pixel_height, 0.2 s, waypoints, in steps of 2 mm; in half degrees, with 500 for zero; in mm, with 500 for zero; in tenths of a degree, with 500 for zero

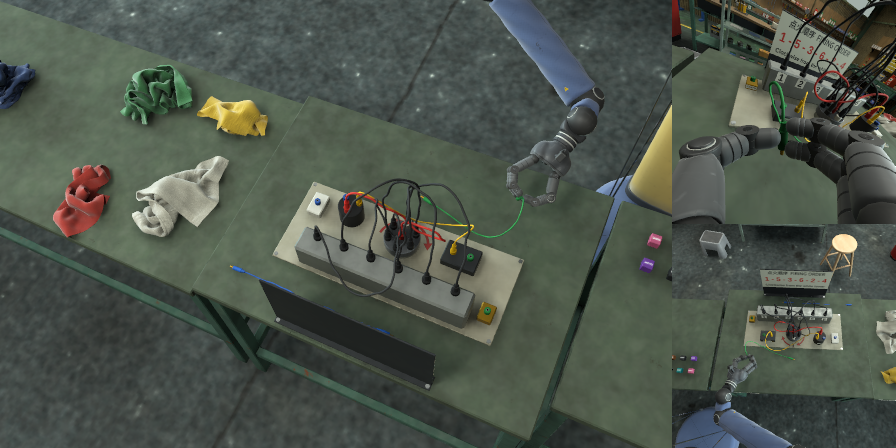R 343 1630 921, -66 37 -66, -75 -33 57, 5, tips 0 -15 158, 15 11 159, -15 12 160. Base. Camera 2623, -8 88 47, 100 9 0

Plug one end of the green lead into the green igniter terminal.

R508232488469507497495t500502500i500497499m500498499 B500501500
